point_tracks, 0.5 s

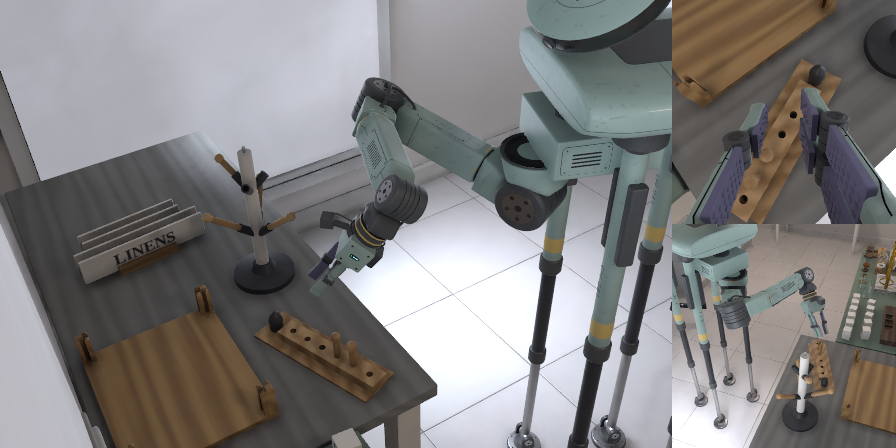R -28 107 1387, -56 61 56, 17 -58 80, 27. Base. Camera 1101, -7 -80 -59
0: (357.0, 242.3, 1.320)
1: (317.5, 288.4, 1.368)
2: (322.2, 272.3, 1.406)
base: (0.000, 0.000, 0.000)

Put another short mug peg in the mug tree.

0: (382.6, 283.9, 1.332)
1: (341.9, 327.0, 1.381)
2: (345.9, 309.7, 1.418)
